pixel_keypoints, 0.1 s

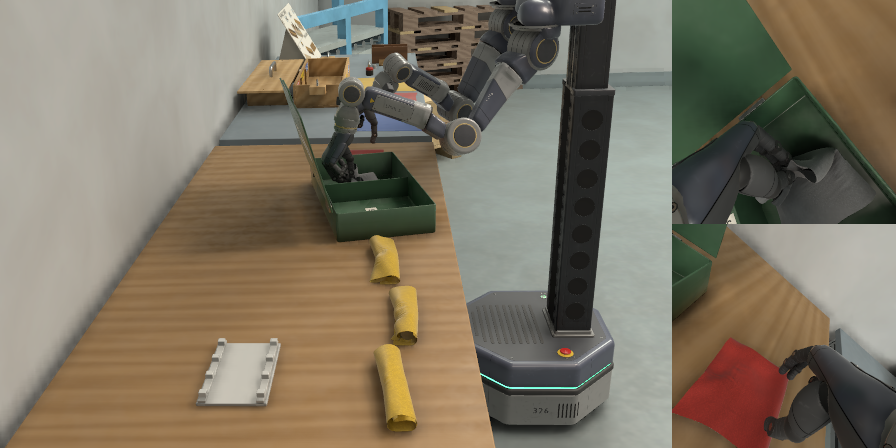R 70 -251 2285, 4 92 38, -100 1 7, 60, tips 15 9 124, 24 84 125, 6 84 125, -10 40 66, -22 39 59. L 34 -118 2029, 47 79 41, 87 -49 -4, 0, tips 14 -38 125, 23 -50 125, 6 -50 127, -10 -43 56, -22 -42 51. Base. Camera 1542, -4 -92 -38

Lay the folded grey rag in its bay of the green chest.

R522313500535372500510373500t500500500i500500500m500500500r500500500l500500500 L490374499514428499507434499t505465482i496517492m498519488r500500500l501501501 B500500500
